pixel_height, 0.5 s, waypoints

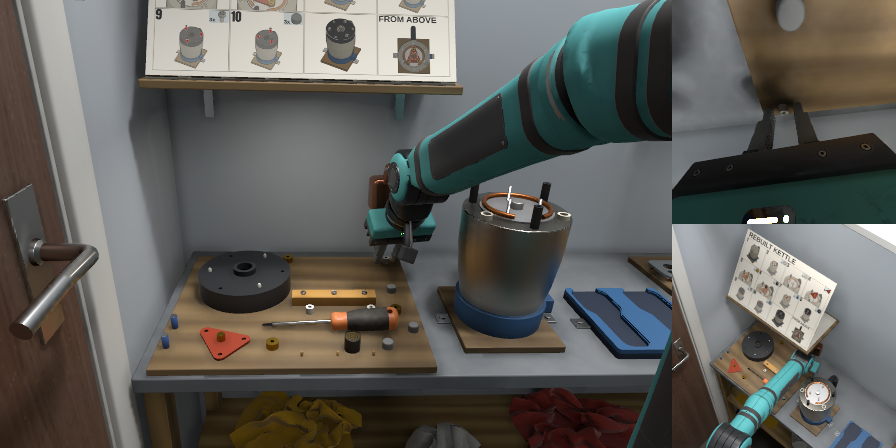R 108 421 810, -12 86 49, -97 0 -24, 26. Base. Camera 451, 1 41 91, 100 -3 0

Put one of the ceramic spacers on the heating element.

R386255028500500500482
